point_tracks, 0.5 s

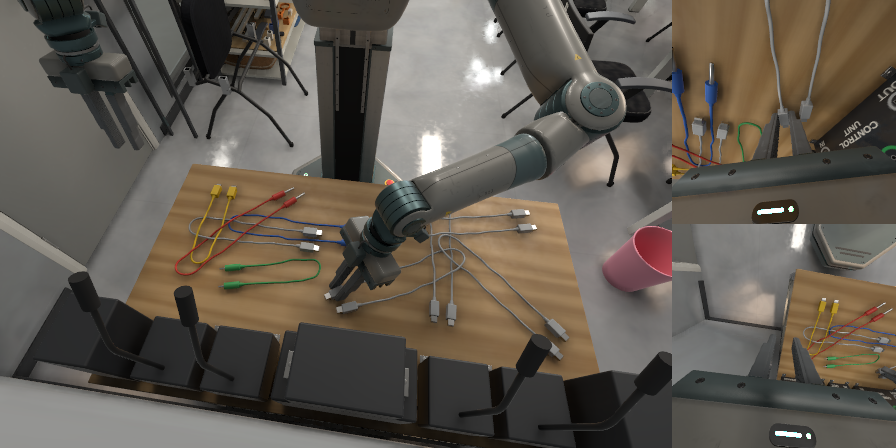R -421 -167 676, -2 66 75, 99 11 -7, 30. L 6 138 706, -38 63 68, 41 77 -48, 18. Base. Camera 693, 0 -52 -85
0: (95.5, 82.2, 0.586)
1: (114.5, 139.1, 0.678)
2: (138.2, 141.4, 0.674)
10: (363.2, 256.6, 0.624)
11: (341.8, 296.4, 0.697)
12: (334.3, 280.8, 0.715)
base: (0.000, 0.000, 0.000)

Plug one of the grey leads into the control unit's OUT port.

0: (95.5, 82.3, 0.586)
1: (114.5, 139.2, 0.678)
2: (138.2, 141.5, 0.674)
10: (369.2, 251.4, 0.616)
11: (345.3, 288.6, 0.693)
12: (341.1, 280.2, 0.702)
